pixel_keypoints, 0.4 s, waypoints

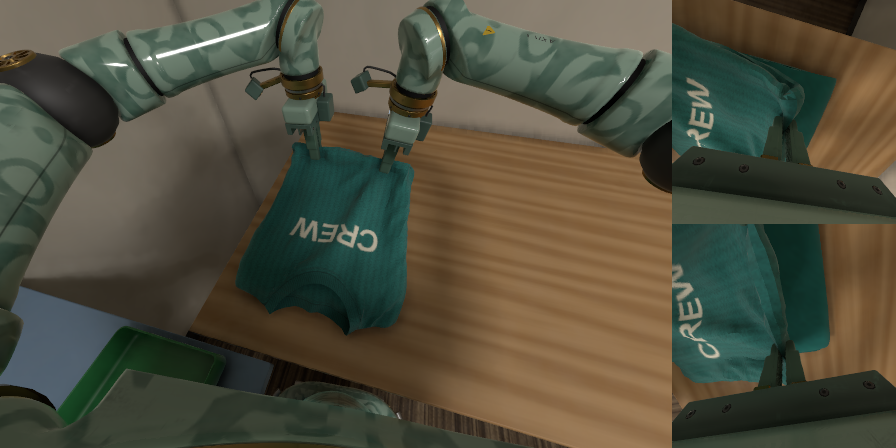R 101 -122 467, -10 54 83, 24 -80 55, 7. L -43 -154 487, 9 58 81, 24 -80 55, 7. Base. Head 9 54. Camera 447, 0 -58 -81

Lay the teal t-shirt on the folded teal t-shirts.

R565340658547418626547409617 L479319650487392612485399621 B500500500
